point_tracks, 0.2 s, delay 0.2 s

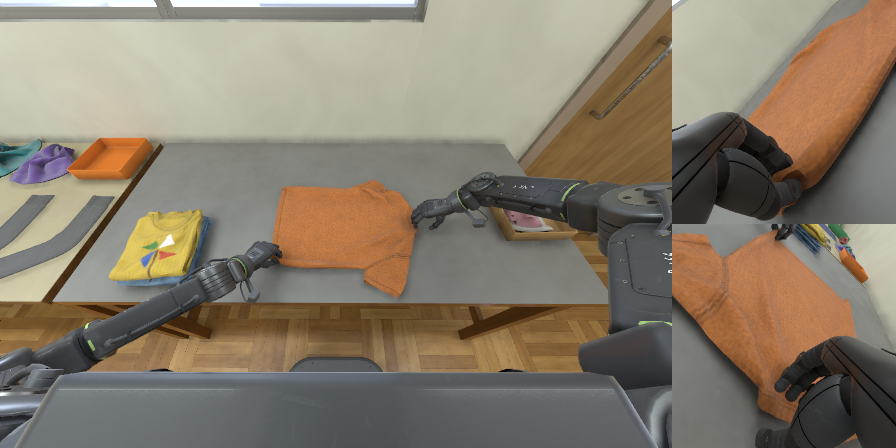R 281 7 717, -4 58 82, -98 -16 7, 34, tips 12 16 104, 18 63 105, 3 63 105, -11 63 102, -23 65 92. L -178 106 668, 16 33 93, -48 85 -22, 0, tips 14 -37 102, 18 -48 106, 3 -47 105, -11 -41 102, -23 -43 92. Base. Head 0 54. Camera 1404, 0 -58 -82
0: (438.6, 200.7, 0.618)
1: (431.5, 226.7, 0.715)
2: (414.5, 223.9, 0.718)
3: (0.012, 0.016, 0.104)
4: (0.018, 0.063, 0.105)
5: (0.003, 0.063, 0.105)
6: (-0.011, 0.063, 0.102)
7: (-0.023, 0.065, 0.092)
10: (255.6, 249.7, 0.556)
11: (273.4, 261.4, 0.666)
12: (277.0, 255.5, 0.670)
13: (0.014, -0.037, 0.102)
14: (0.018, -0.048, 0.106)
15: (0.003, -0.047, 0.105)
16: (-0.011, -0.041, 0.102)
17: (-0.023, -0.043, 0.092)
base: (0.000, 0.000, 0.000)
head: (0.001, 0.951)

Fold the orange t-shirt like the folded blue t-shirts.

0: (441.5, 196.5, 0.595)
1: (434.0, 224.4, 0.691)
2: (415.3, 220.2, 0.697)
3: (0.012, 0.014, 0.104)
4: (0.018, 0.065, 0.105)
5: (0.004, 0.064, 0.105)
6: (-0.011, 0.065, 0.102)
7: (-0.023, 0.067, 0.092)
13: (0.014, -0.049, 0.097)
14: (0.017, -0.038, 0.101)
15: (0.004, -0.043, 0.103)
